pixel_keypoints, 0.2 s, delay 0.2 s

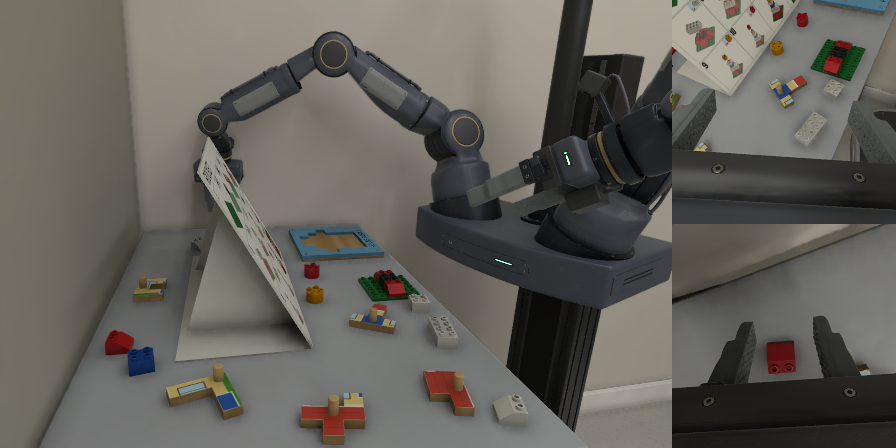R -290 -44 1174, -3 90 44, 100 3 0, 47. L 216 -29 595, -65 33 68, 74 8 67, 110. Base. Camera 367, 4 -96 -28

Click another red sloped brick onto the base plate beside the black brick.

R374428467365495468392497468 L761407500688474500638456500 B500500500
